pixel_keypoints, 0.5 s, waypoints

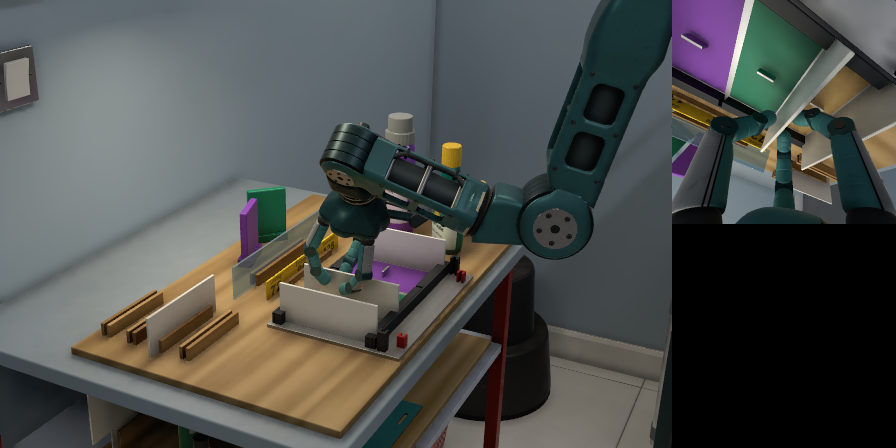R 4 78 1354, -21 83 52, -46 38 -80, 22, tips 0 -20 152, 17 10 152, -16 9 152. Base. Camera 1519, 0 -92 -38

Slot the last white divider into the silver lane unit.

R514445491505539496488564485t500492500i507504500m492504500 B500500500
